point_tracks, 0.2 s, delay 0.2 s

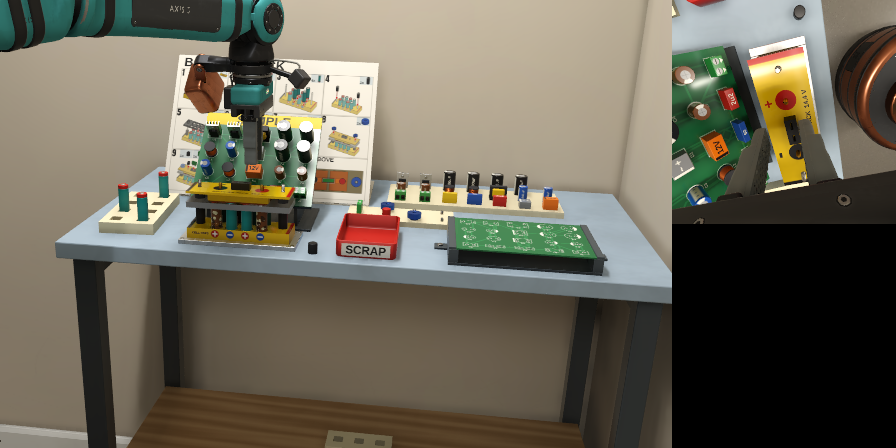R -138 -116 1318, -2 95 32, -12 32 -94, 28. Camera 1312, 3 -95 -32
0: (251.5, 81.7, 1.279)
1: (255.6, 150.4, 1.341)
2: (249.4, 157.1, 1.295)

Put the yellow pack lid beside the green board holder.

0: (239.0, 107.7, 1.290)
1: (243.2, 174.7, 1.352)
2: (236.6, 182.2, 1.306)
